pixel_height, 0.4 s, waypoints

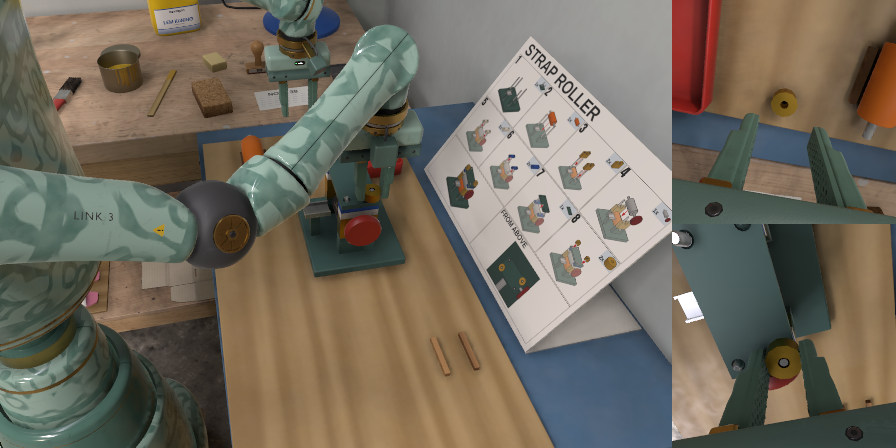R 70 540 621, 0 100 1, 98 0 18, 25. L -53 593 913, 0 100 0, -97 0 -22, 40. Base. Camera 686, 2 70 71, 100 -3 0

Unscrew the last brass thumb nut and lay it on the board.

R371189145499388499491 L298103102500500501500 B500500500
